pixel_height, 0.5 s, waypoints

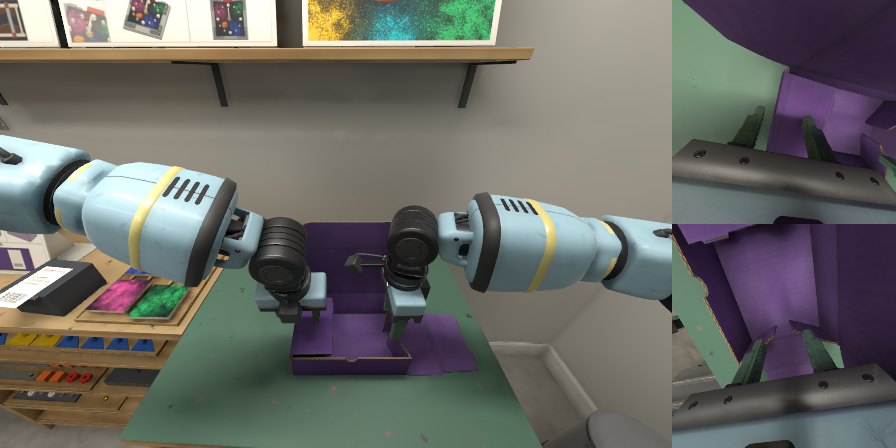R 112 411 276, -1 100 1, -1 -1 100, 52. L -70 404 279, 2 98 22, 100 -2 1, 52. Base. Head 2 34. Camera 487, 0 55 83, 100 0 0

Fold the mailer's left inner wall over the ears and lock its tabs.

R392322064498501500501 L300320043541500501503 B500500500 E500500
